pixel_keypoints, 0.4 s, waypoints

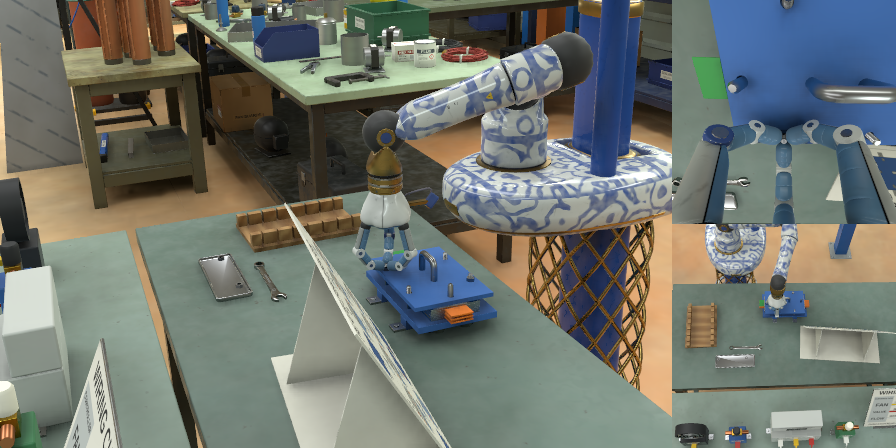R 91 79 1503, 4 93 37, -17 37 -91, 7, tips 0 -12 133, 10 6 133, -10 6 133. Base. Camera 703, -5 -93 -37

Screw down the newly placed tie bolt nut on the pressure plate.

R549472501551559502549570498t500496500i502502500m497502500 B500500500
